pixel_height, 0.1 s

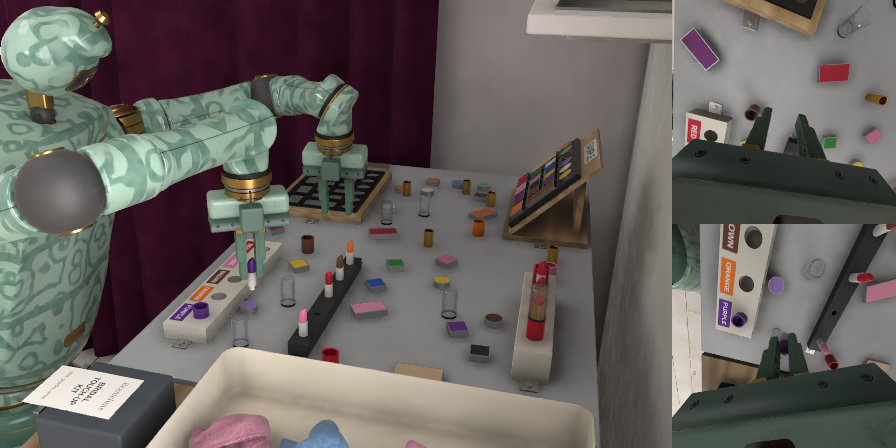R -125 482 967, 0 100 0, 97 0 24, 12. L 2 503 1269, 4 99 14, 98 -1 -21, 34. Base. Camera 590, 0 39 92, 100 0 0

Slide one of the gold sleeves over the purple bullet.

R250268109500500500498 L336206088 B503544440
